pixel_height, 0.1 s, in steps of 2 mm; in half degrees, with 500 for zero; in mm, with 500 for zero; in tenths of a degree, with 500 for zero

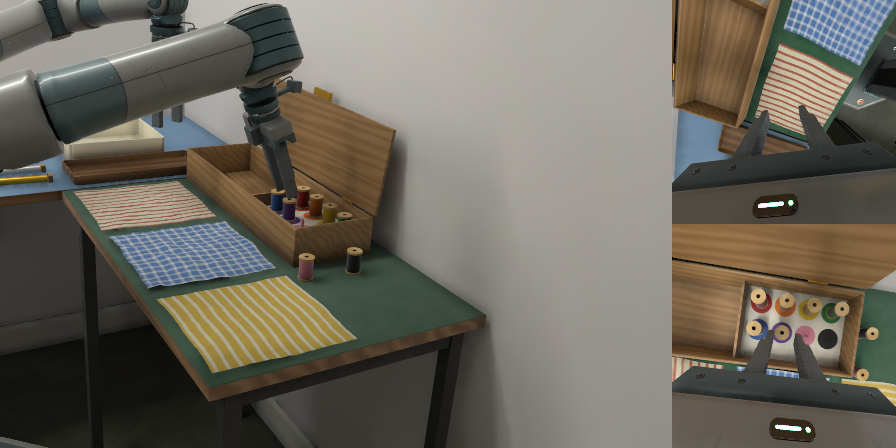R -63 515 1472, 29 94 18, 52 0 -85, 37. L -340 428 1623, 0 100 0, -48 0 -88, 54. Base. Camera 1382, 3 37 93, 100 -8 0

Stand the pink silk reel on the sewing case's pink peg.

R286185439500500500503 L166118477500500500500 B500500500
